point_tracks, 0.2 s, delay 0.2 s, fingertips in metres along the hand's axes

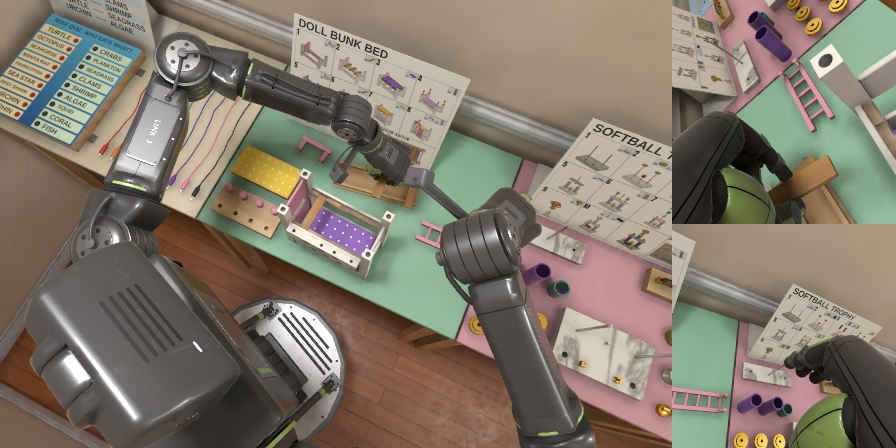R 216 8 651, 0 31 95, 75 -63 20, 96, tips 15 -12 123, 21 106 124, 4 106 125, -13 107 122, -28 104 102. L 105 -101 971, -7 18 98, -92 -39 1, 6, tips 15 -33 124, 15 -63 125, 7 -45 63, -10 -42 56, -22 -42 51. Base. Camera 1829, -1 -31 -95
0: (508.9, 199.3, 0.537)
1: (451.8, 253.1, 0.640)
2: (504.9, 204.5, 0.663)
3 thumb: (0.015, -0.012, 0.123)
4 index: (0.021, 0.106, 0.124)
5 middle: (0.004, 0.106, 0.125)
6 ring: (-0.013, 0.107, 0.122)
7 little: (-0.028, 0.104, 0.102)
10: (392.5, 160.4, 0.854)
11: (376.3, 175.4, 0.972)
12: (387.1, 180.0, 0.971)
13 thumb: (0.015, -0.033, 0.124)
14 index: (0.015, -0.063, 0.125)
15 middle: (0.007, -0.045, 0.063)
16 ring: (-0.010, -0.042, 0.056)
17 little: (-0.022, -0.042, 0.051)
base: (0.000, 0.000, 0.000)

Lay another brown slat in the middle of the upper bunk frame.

0: (508.7, 199.0, 0.537)
1: (451.7, 252.8, 0.639)
2: (504.8, 204.2, 0.662)
10: (360.9, 190.1, 0.809)
11: (345.9, 198.0, 0.927)
12: (354.1, 202.4, 0.928)
13 thumb: (0.016, -0.043, 0.121)
14 index: (0.017, -0.054, 0.122)
